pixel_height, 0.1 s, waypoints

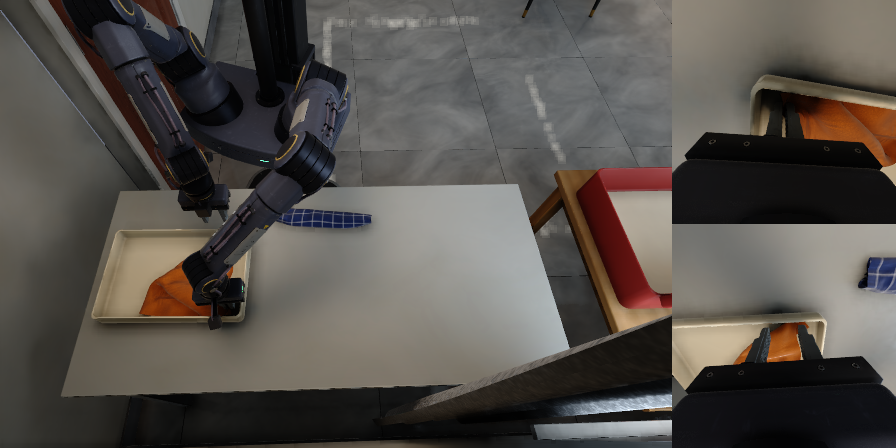R -308 880 504, 0 100 0, 100 0 5, 40. L -264 965 296, 0 100 0, -100 0 -9, 5. Base. Camera 986, 1 88 48, 100 -1 0

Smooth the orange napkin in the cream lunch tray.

R214216107 L225301036500500499502 B500500500
